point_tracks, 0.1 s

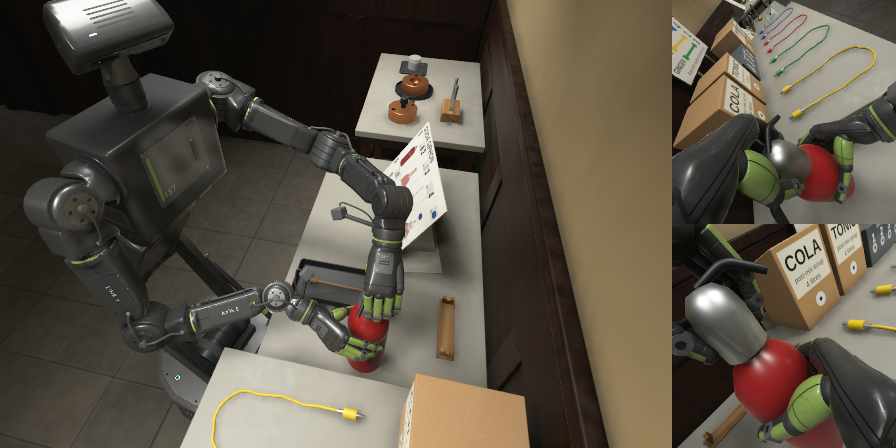R 76 240 908, 87 9 49, 30 68 -67, 90, tips 15 -6 124, 20 101 125, 4 96 126, -13 97 123, -28 99 105. L 77 166 832, -1 69 73, 15 -72 68, 42, tips 20 -19 124, 18 -78 125, 3 -74 125, -13 -69 121, -28 -71 110. Base. Camera 966, 1 -69 -72
0: (322.1, 329.1, 0.849)
1: (359.7, 307.5, 0.945)
2: (376.9, 348.2, 0.871)
3: (0.015, -0.006, 0.124)
4: (0.020, 0.101, 0.125)
5: (0.004, 0.096, 0.126)
6: (-0.013, 0.097, 0.123)
7: (-0.028, 0.099, 0.105)
10: (375.9, 266.8, 0.745)
11: (372.4, 289.0, 0.853)
12: (370.0, 313.9, 0.811)
13: (0.020, -0.019, 0.124)
14: (0.018, -0.078, 0.125)
15: (0.003, -0.074, 0.125)
16: (-0.013, -0.069, 0.121)
17: (-0.028, -0.071, 0.110)
base: (0.000, 0.000, 0.000)

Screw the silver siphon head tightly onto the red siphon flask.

0: (324.0, 330.1, 0.848)
1: (361.2, 309.5, 0.941)
2: (377.4, 344.5, 0.879)
3: (0.013, 0.032, 0.125)
4: (0.021, 0.088, 0.128)
5: (0.004, 0.076, 0.125)
6: (-0.013, 0.090, 0.123)
7: (-0.028, 0.099, 0.106)
10: (374.6, 267.0, 0.746)
11: (371.1, 288.2, 0.856)
12: (368.5, 315.0, 0.811)
13: (0.021, -0.016, 0.124)
14: (0.018, -0.082, 0.125)
15: (0.003, -0.078, 0.125)
16: (-0.013, -0.074, 0.121)
17: (-0.028, -0.076, 0.110)
